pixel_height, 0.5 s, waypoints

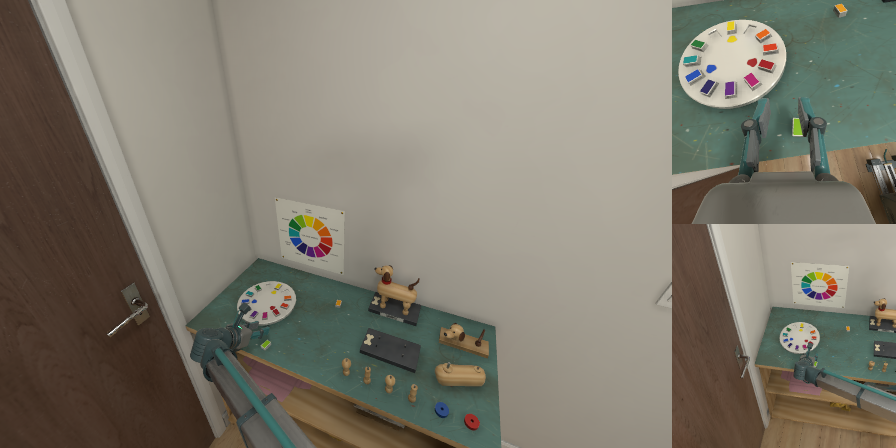R -262 820 684, 40 56 72, 87 2 -50, 36. Base. Camera 894, 0 51 86, 100 0 0

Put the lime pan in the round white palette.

R262337052501510497500 B500500500
